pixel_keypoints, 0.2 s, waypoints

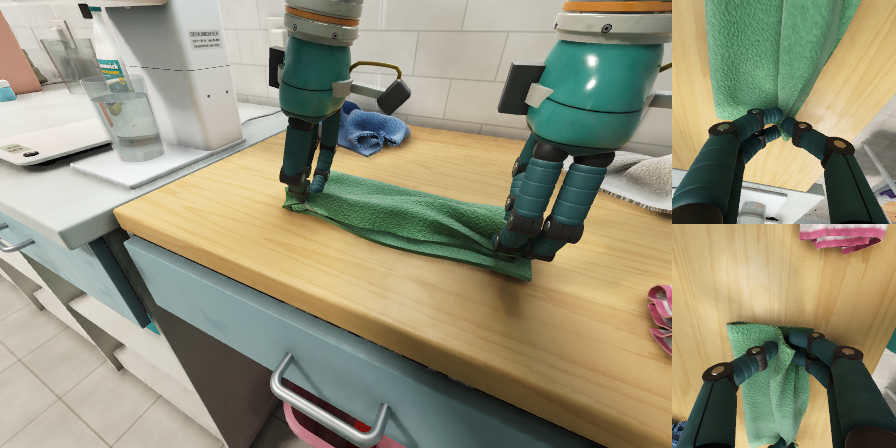R 163 6 257, 2 79 62, -36 58 -73, 11, tips 0 -15 145, 12 14 146, -12 12 146. L -36 -41 325, -16 76 63, -26 59 -77, 0, tips 0 5 144, 12 -10 145, -12 -9 146. Base. Head 25 35. Camera 1059, 0 -82 -57

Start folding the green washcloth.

R738297562674498518679528498t500499500i500499499m500501500 L480277507464454505470441505t500493497i500505498m500506497 B500500500
